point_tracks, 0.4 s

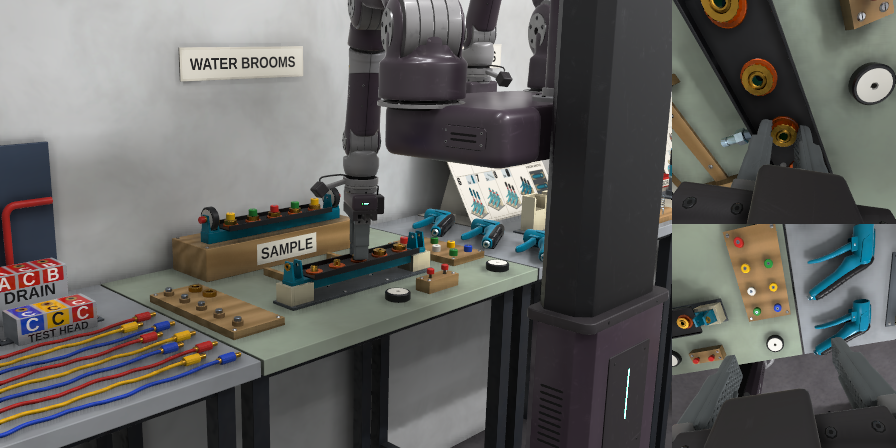R 309 -195 1818, 0 97 23, 73 -15 67, 94. L 46 54 1636, -2 97 23, 19 23 -95, 26. Base. Camera 1298, 0 -97 -23
0: (475.2, 81.4, 1.791)
1: (456.9, 137.8, 1.780)
2: (488.4, 133.7, 1.856)
10: (359.4, 191.5, 1.608)
11: (360.5, 253.1, 1.614)
12: (355.6, 247.1, 1.658)
base: (0.000, 0.000, 0.000)

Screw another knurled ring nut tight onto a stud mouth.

0: (475.1, 81.4, 1.791)
1: (456.8, 137.9, 1.780)
2: (488.3, 133.7, 1.856)
10: (359.3, 191.4, 1.609)
11: (361.2, 253.9, 1.607)
12: (355.0, 246.1, 1.665)
